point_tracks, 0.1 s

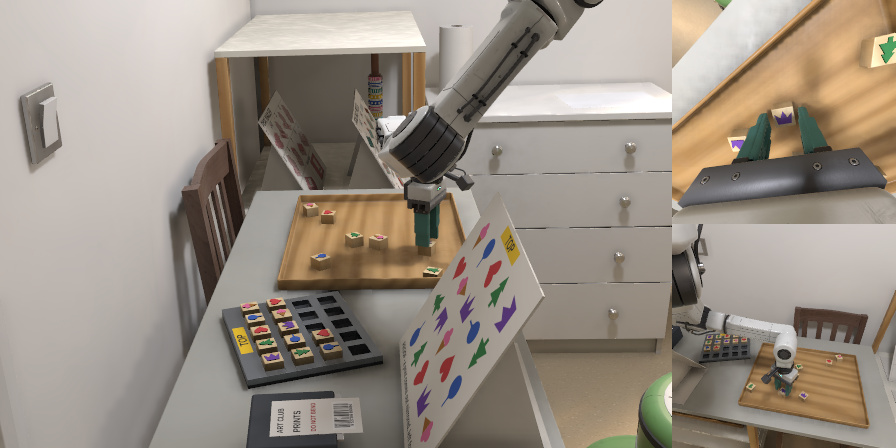R 188 25 1647, 4 93 36, -46 33 -82, 40. Base. Camera 660, -3 -93 -36
0: (426.3, 179.9, 1.604)
1: (431.3, 230.3, 1.671)
2: (420.6, 240.3, 1.622)
base: (0.000, 0.000, 0.000)

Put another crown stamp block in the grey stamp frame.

0: (426.8, 184.8, 1.607)
1: (431.8, 234.8, 1.675)
2: (421.1, 244.9, 1.626)
